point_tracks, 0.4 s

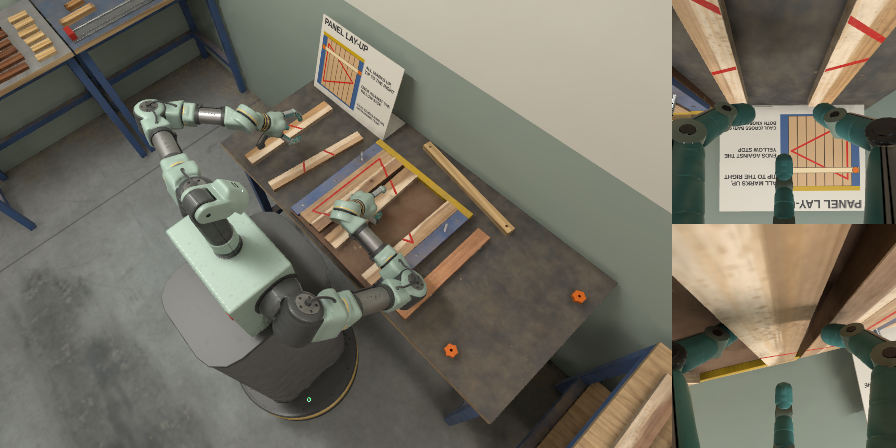R 133 -83 1459, 45 -22 87, -30 -95 -9, 76, tips 0 -51 146, 39 23 146, -37 21 146. L -151 -346 1536, 57 -7 82, -82 -18 55, 58, tips 0 38 147, 32 -19 147, -32 -18 147. Base. Camera 2163, -8 -47 -88
0: (359.8, 205.4, 1.355)
1: (377.8, 212.2, 1.463)
2: (369.7, 185.4, 1.455)
3: (0.000, -0.051, 0.146)
4: (0.039, 0.023, 0.146)
5: (-0.037, 0.021, 0.146)
10: (270.1, 123.0, 1.438)
11: (285.0, 126.5, 1.558)
12: (301.6, 127.8, 1.515)
13: (0.000, 0.038, 0.147)
14: (0.032, -0.019, 0.147)
15: (-0.032, -0.018, 0.147)
base: (0.000, 0.000, 0.000)

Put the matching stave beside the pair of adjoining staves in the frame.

0: (356.6, 201.5, 1.360)
1: (374.8, 208.8, 1.469)
2: (366.6, 181.8, 1.460)
3: (0.000, -0.050, 0.147)
4: (0.038, 0.023, 0.146)
5: (-0.038, 0.021, 0.147)
10: (270.1, 123.0, 1.438)
11: (285.0, 126.5, 1.558)
12: (301.5, 127.7, 1.516)
13: (0.000, 0.037, 0.147)
15: (-0.032, -0.018, 0.146)
